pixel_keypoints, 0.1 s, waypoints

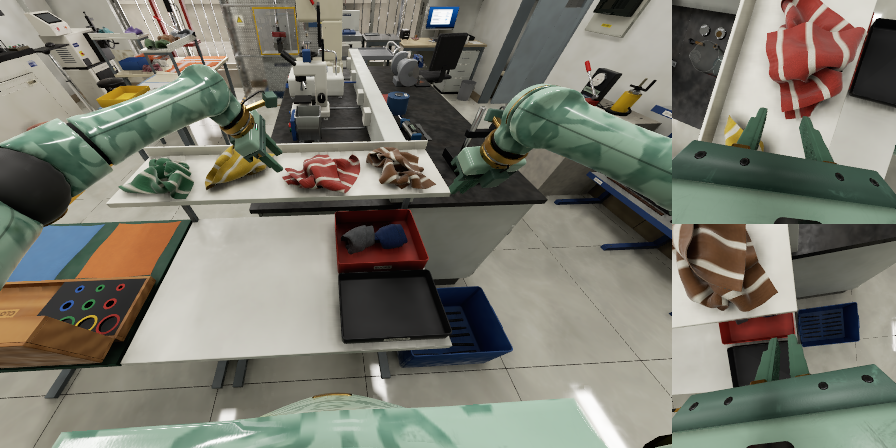R 288 -85 524, -6 35 93, 99 -10 10, 13. L -155 -170 589, 39 34 86, 14 90 -42, 46. Base. Head -3 48. Camera 689, 0 -67 -74

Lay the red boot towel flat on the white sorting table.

R659396498614446499628444499 L408354502442417499440389502 B500500500 E499500
